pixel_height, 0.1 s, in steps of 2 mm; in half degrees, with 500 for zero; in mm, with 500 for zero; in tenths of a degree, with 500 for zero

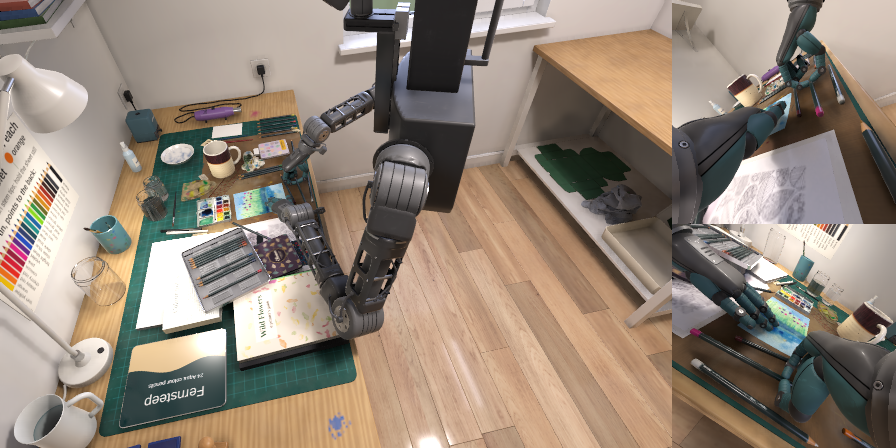R -190 925 1032, 3 99 -10, -96 0 -27, 0, tips 18 37 105, 19 53 108, 7 45 63, -10 44 56. L -218 953 875, -15 97 21, 55 26 -80, 21, tips 55 -104 75, 23 -134 107, 5 -147 109, -15 -136 107. Base. Camera 1678, -3 75 67, 100 5 0

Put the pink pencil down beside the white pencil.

R296184374500500500500t502507496i501495497r500500500 L287223357495500496485t500500500i501510508m500502502r500504503
